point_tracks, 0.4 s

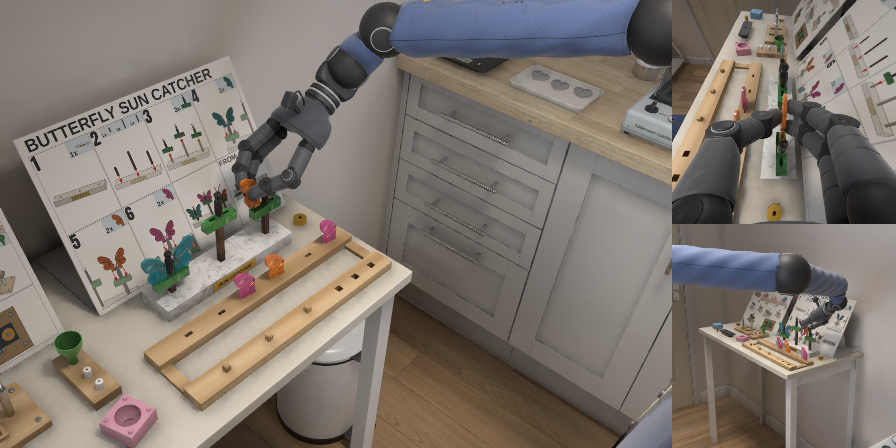R -140 -64 1179, -61 78 -11, -72 -49 49, 0, tips 0 -12 176, 15 10 177, -15 9 178. Base. Camera 844, 6 -77 -63
0: (295.9, 130.0, 1.192)
1: (255.9, 187.7, 1.174)
2: (248.1, 182.2, 1.184)
3: (0.000, -0.012, 0.176)
4: (0.015, 0.010, 0.177)
5: (-0.015, 0.009, 0.178)
base: (0.000, 0.000, 0.000)

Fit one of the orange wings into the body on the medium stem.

0: (298.5, 129.8, 1.196)
1: (258.2, 187.1, 1.179)
2: (250.4, 181.4, 1.188)
3: (0.000, -0.002, 0.172)
4: (0.015, 0.003, 0.174)
5: (-0.015, 0.001, 0.175)
